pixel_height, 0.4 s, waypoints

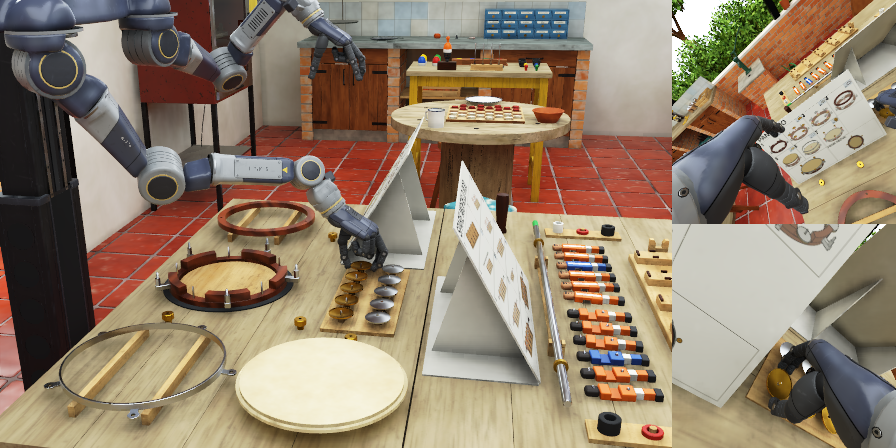R 49 623 1520, 1 100 -1, 98 -1 -19, 43, tips 15 17 124, 24 75 125, 6 76 125, -10 40 65, -21 39 59. L -4 257 1838, 0 100 0, -98 0 19, 96, tips 15 12 123, 24 -105 124, 6 -106 125, -10 -40 66, -21 -39 60. Base. Camera 654, 0 33 94, 100 1 0

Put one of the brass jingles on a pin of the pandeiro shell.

R360256045500500500483t501510499i499494499m500495499r500500496l501501496 L335074396500500500500t500500500i500500500m500500500r500500501l500500500 B500500500
